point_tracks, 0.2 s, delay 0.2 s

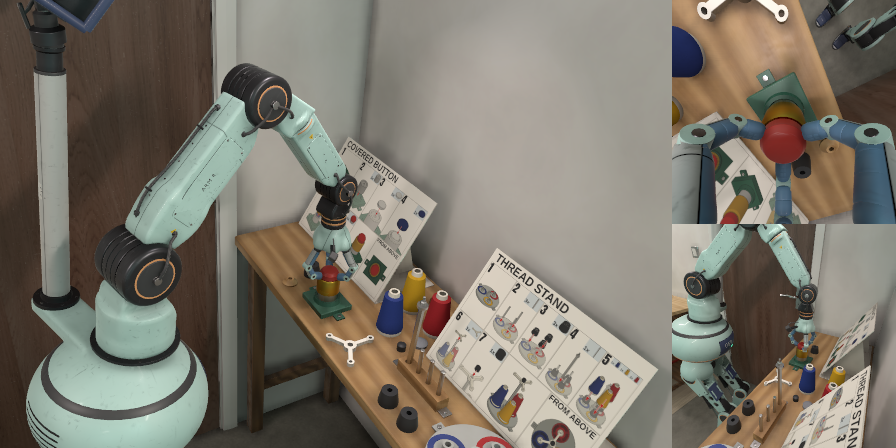R -17 127 1634, -7 85 52, -88 -30 37, 41, tips 0 -30 133, 25 14 132, -24 13 132. Base. Camera 1051, 8 -85 -52
0: (331.3, 233.3, 1.571)
1: (338.9, 278.3, 1.622)
2: (317.1, 270.2, 1.645)
3: (0.000, -0.030, 0.133)
4: (0.025, 0.014, 0.132)
5: (-0.024, 0.013, 0.132)
base: (0.000, 0.000, 0.000)

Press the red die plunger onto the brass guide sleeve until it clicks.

0: (331.3, 233.3, 1.571)
1: (340.1, 278.8, 1.621)
2: (315.9, 269.8, 1.646)
3: (0.000, -0.035, 0.134)
4: (0.029, 0.016, 0.134)
5: (-0.028, 0.015, 0.132)
